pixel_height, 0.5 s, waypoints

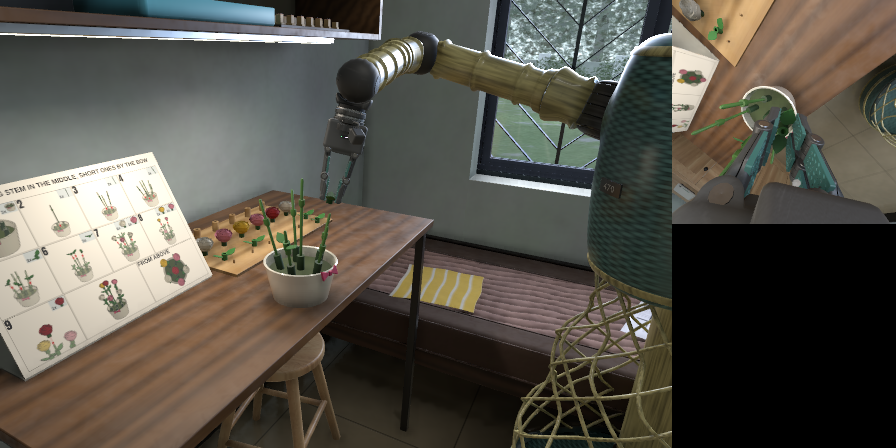R -2 289 991, -21 97 -14, 98 21 -4, 19. Camera 493, 1 34 94, 100 -2 0

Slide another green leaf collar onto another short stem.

R332197198501501499481
